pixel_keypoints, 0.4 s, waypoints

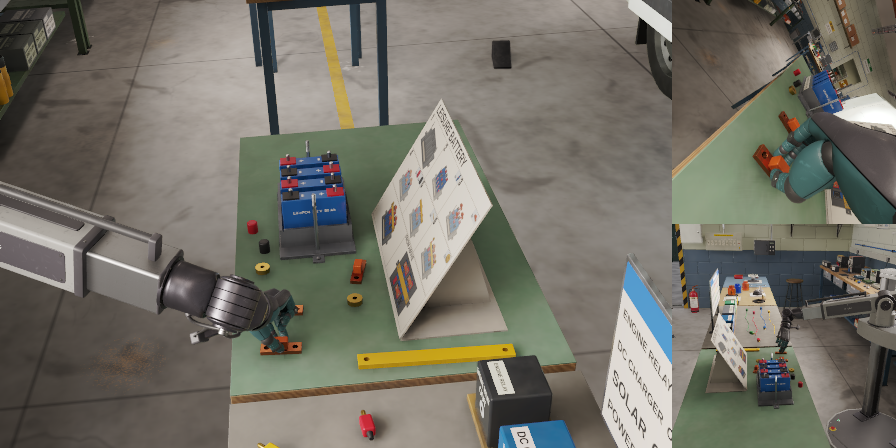R -100 202 1421, 37 72 58, -8 -60 80, 11, tips 15 34 122, 24 60 122, 6 59 123, -8 30 75, -18 32 67. Base. Camera 949, -5 -84 -54

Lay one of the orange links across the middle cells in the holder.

R412600499442676502442663496t503525489i498489496m499486493r500498494l502499493 B500500500
